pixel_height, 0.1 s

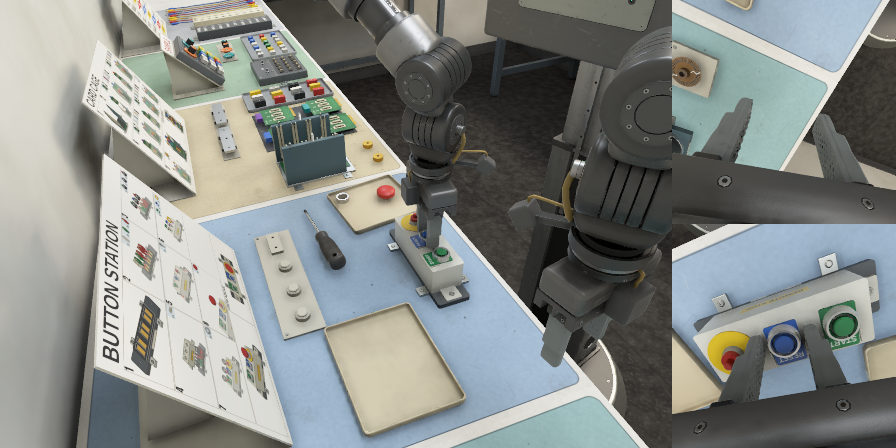R 118 542 641, 0 100 0, 20 0 -98, 37. L 228 446 331, 0 100 0, 87 0 49, 56. Base. Camera 617, -5 62 78, 100 8 0

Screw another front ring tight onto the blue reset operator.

R427232075500463500483 L573339171 B500500500
